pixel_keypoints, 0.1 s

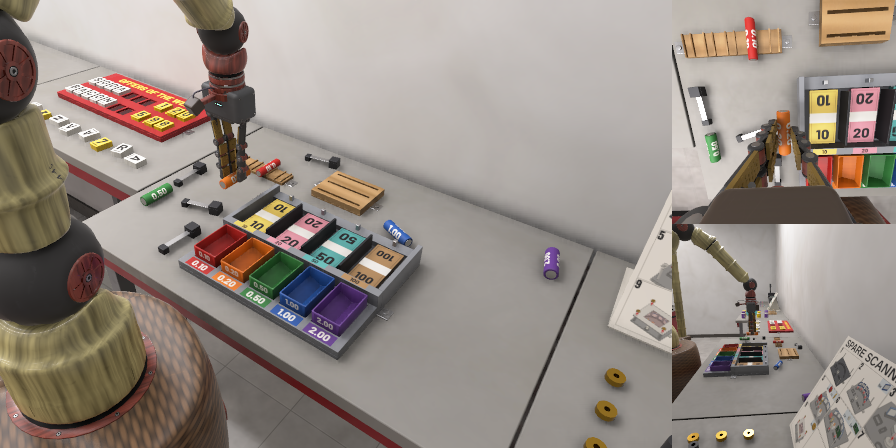R -205 -111 1014, -5 79 61, 82 38 -43, 20. Base. Camera 630, 4 -80 -60

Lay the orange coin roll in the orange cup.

R398359446396439448409448449 B500500500
